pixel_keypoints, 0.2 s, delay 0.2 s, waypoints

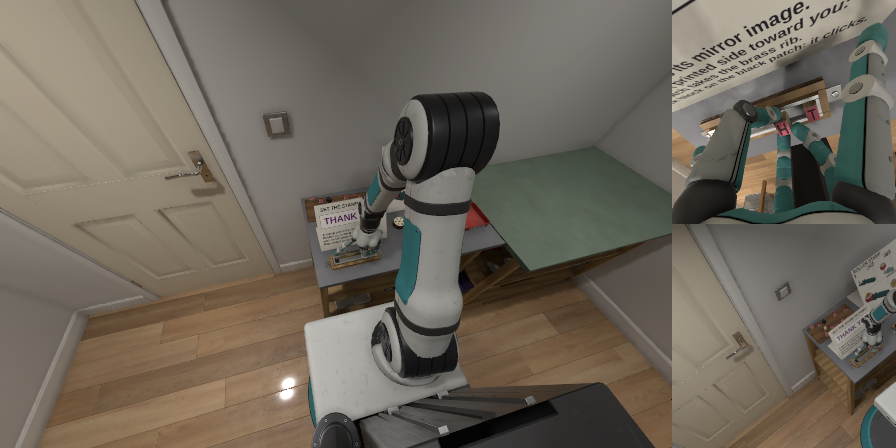R 110 102 885, 0 61 79, 48 69 -53, 21, tips 0 -19 146, 105 -34 136, 10 14 147, -11 15 147, -106 -35 135. Base. Camera 818, 0 -60 -80

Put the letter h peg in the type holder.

R530513504525535500528543509t500502499i503499497m499500500r502497499l500500500 B500500500
